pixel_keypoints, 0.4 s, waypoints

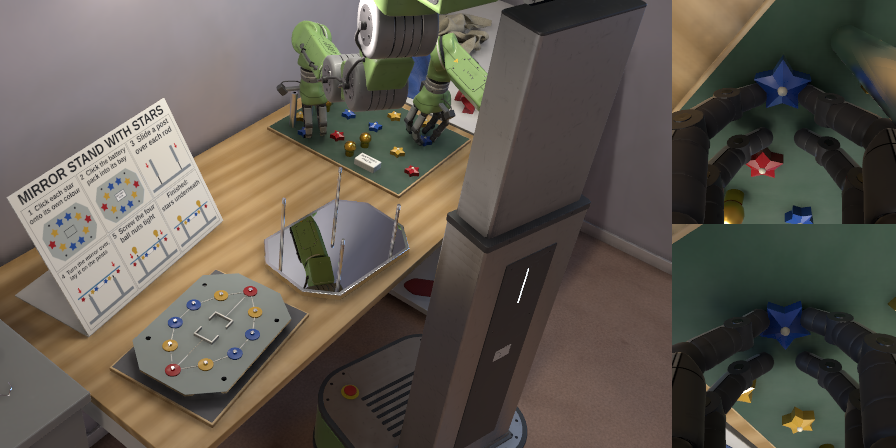R 227 -232 2106, -13 70 70, -88 24 -41, 20, tips 18 -17 147, 18 19 148, -18 17 147, -18 -16 147. L -55 -247 2088, 1 76 65, -12 -64 76, 21, tips 18 17 147, 18 -20 148, -18 -16 147, -18 16 147. Base. Camera 1172, 8 -77 -64

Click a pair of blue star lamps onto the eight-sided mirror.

R596311501589365499582368502t500521489i500469484m500472485r500528485 L476296501477353497479359505t500471483i500544473m500540475r500460475 B500500500
